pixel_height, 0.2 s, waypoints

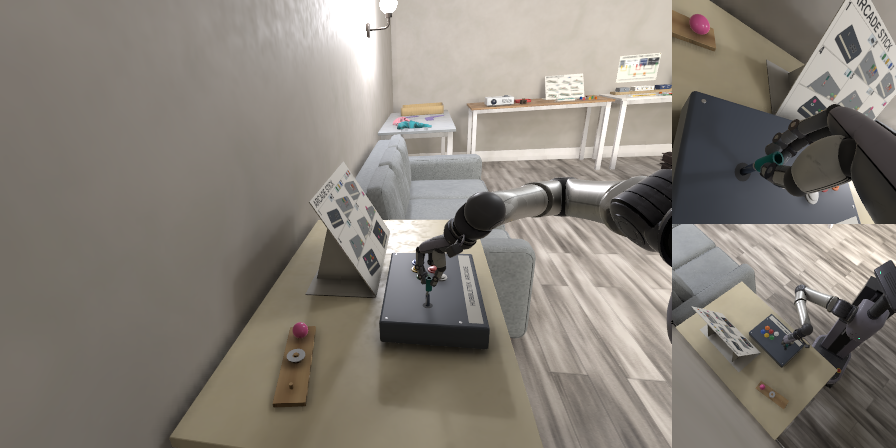R 162 428 710, -7 100 -1, -64 -4 76, 6, tips 13 28 104, 20 46 105, 5 47 105, -8 36 47. Base. Camera 553, -3 37 93, 100 9 0

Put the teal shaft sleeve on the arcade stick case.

R427280120500500500494t502510497i498493497m500496498r500500500 B500500500
